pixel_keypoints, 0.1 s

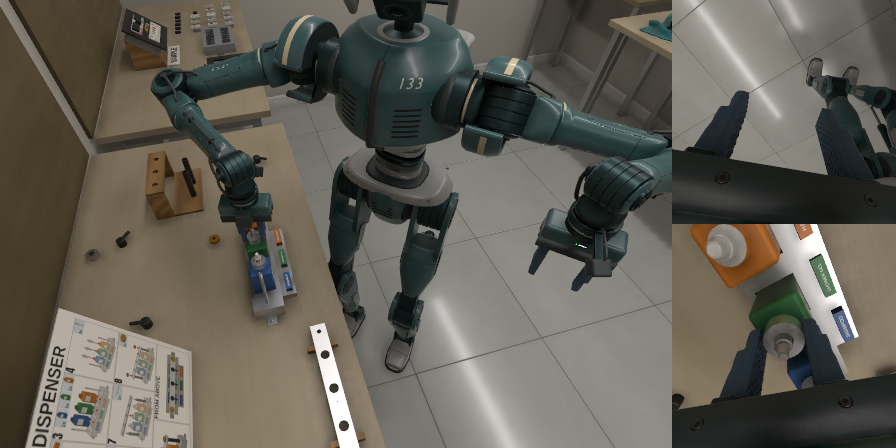R -197 28 964, 3 67 74, 100 -2 -1, 33. L 377 87 690, 1 66 75, -87 -36 34, 60. Base. Camera 1687, -2 -67 -74

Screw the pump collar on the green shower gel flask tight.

R408463500409514504426518497 L748506500 B500500500
